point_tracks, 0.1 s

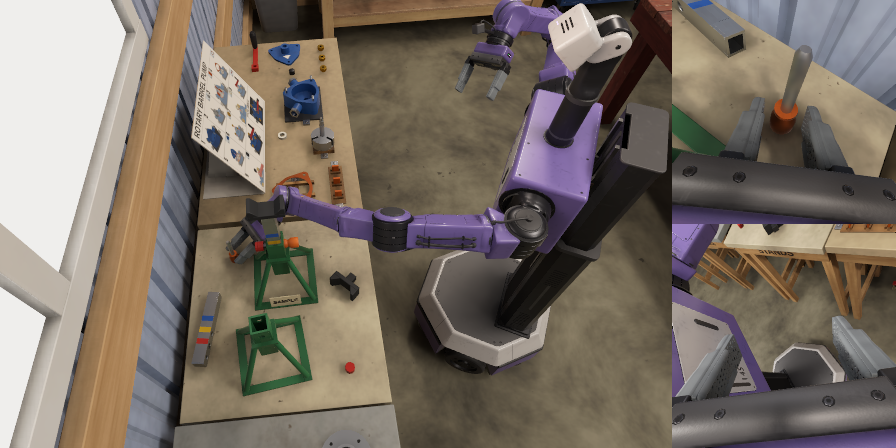R 380 -364 1221, -40 90 17, -61 -40 68, 94. L -282 83 1260, -69 71 15, -58 -67 46, 40. Base. Camera 1114, -3 -55 -83
0: (494.7, 47.2, 1.200)
1: (492.1, 94.1, 1.182)
2: (457.7, 85.7, 1.260)
10: (263.3, 222.4, 1.241)
11: (229.9, 245.3, 1.274)
12: (240.1, 260.1, 1.246)
base: (0.000, 0.000, 0.000)

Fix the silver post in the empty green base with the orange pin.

0: (494.8, 47.2, 1.200)
1: (492.1, 94.1, 1.182)
2: (457.7, 85.7, 1.260)
10: (260.6, 225.3, 1.243)
11: (227.2, 247.9, 1.275)
12: (237.3, 262.8, 1.247)
